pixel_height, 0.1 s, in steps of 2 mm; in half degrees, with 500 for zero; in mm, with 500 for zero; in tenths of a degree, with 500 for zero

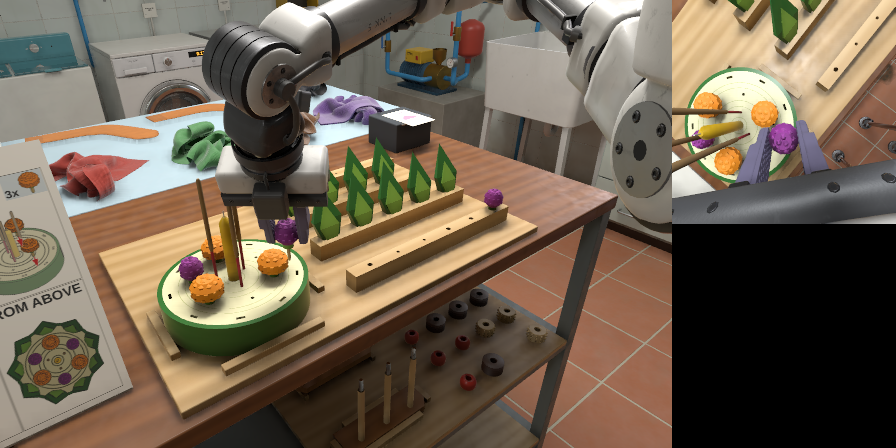R -69 290 492, 2 93 37, 100 0 -6, 28. Base. Camera 1273, -2 50 87, 100 3 0

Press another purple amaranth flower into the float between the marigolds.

R251248485500485501472 B500500500
